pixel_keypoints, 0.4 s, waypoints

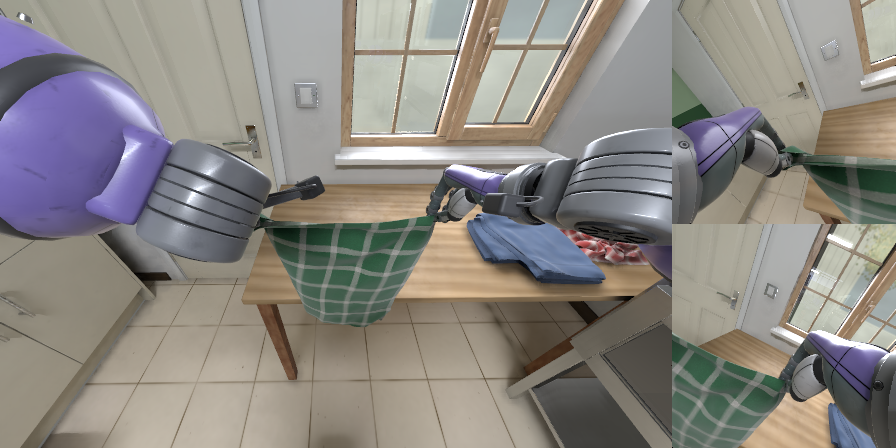R 165 -11 385, -22 53 82, -3 -84 54, 0, tips 6 50 119, 18 46 123, 4 58 127, -13 48 122. L -142 -1 377, -4 50 87, 55 74 -40, 0, tips 19 -47 121, 16 -57 126, 4 -50 123, -12 -49 122. Base. Head 0 40. Camera 1374, 0 -77 -64

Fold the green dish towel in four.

R648411501597496501594482501t512517492i501490495m500489495r500500500 L386424500417504500412491500t500481490i504519492m500503498r500500500 B500500500 E500500
